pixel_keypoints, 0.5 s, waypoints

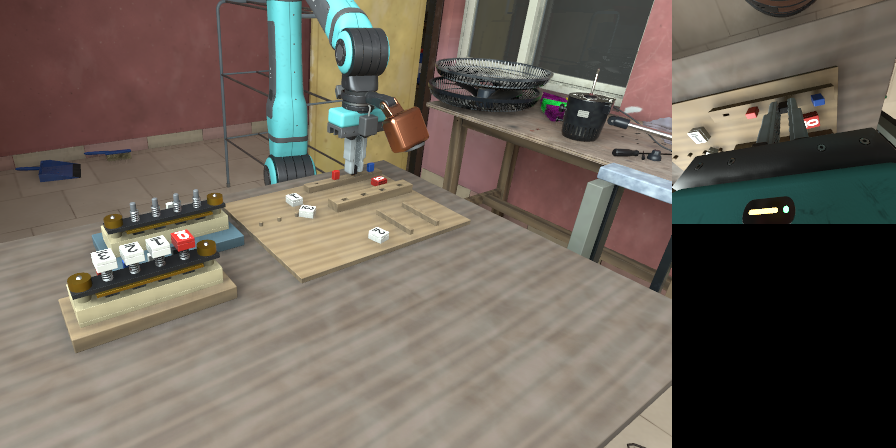R 37 -119 999, -5 88 47, 81 -24 53, 12. Camera 402, 5 -88 -47

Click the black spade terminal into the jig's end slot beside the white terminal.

R494268413487366420496364415
